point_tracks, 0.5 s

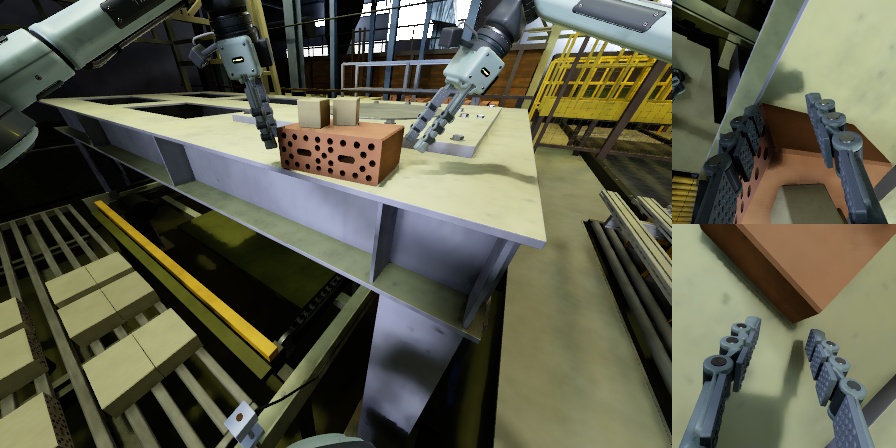R 175 -183 473, -50 69 52, -8 -63 77, 46. L -139 -192 477, 13 69 71, -11 -71 70, 43. Camera 1170, 0 -84 -55
0: (463.3, 77.8, 0.411)
1: (424.1, 141.9, 0.448)
2: (412.6, 131.4, 0.498)
10: (245.9, 65.5, 0.391)
11: (270.9, 126.6, 0.499)
12: (268.0, 139.1, 0.455)

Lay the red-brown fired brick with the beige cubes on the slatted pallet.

0: (452.8, 80.8, 0.438)
1: (419.6, 140.6, 0.461)
2: (403.9, 131.4, 0.511)
10: (253.5, 63.6, 0.391)
11: (272.3, 128.7, 0.493)
12: (274.3, 138.3, 0.444)
